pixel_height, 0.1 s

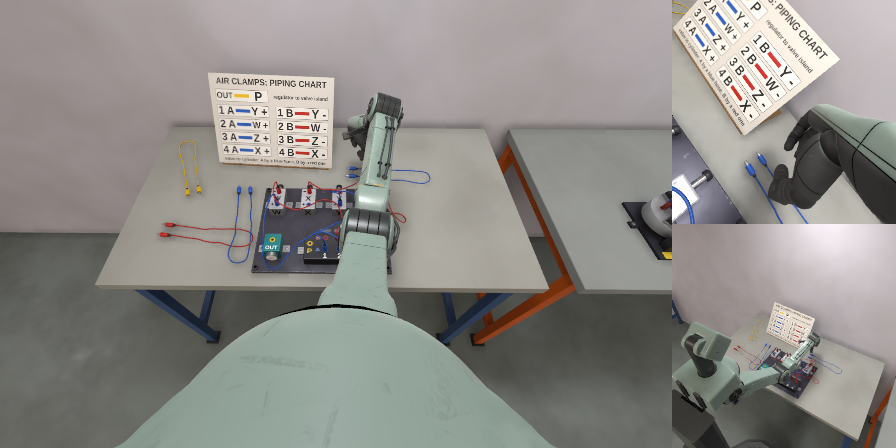R 72 685 751, 5 100 0, -31 1 95, 15, tips 22 32 129, 23 79 131, 8 52 90, -13 49 79. Base. Head 0 56. Camera 811, 0 83 56, 100 0 0

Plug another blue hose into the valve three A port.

R358155099502498498499t500500499i500498499m500500500r500500500 B500500500
